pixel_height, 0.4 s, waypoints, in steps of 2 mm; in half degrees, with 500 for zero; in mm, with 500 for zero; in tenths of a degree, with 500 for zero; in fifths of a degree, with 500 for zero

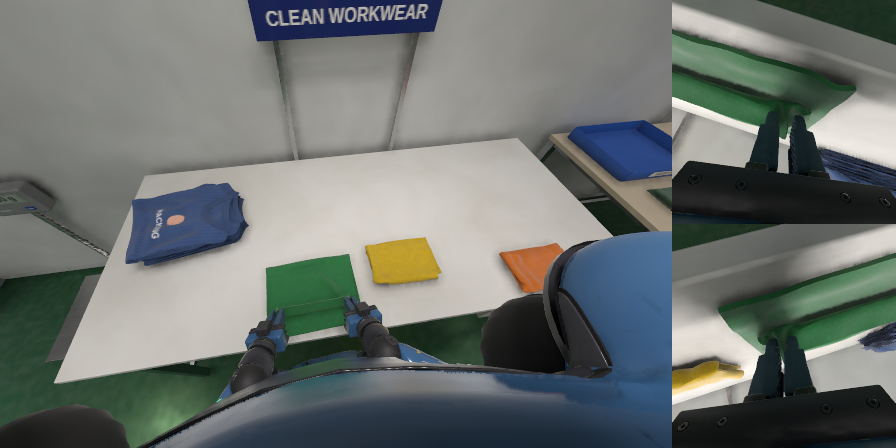R 44 739 220, -31 64 71, -95 -17 -26, 9. L -176 740 180, 3 64 77, -98 17 -11, 16. Base. Head -12 55. Camera 1596, 0 82 57, 100 0 0

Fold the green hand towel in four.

R354303436491500498526 L272319435491501500519 B500500500
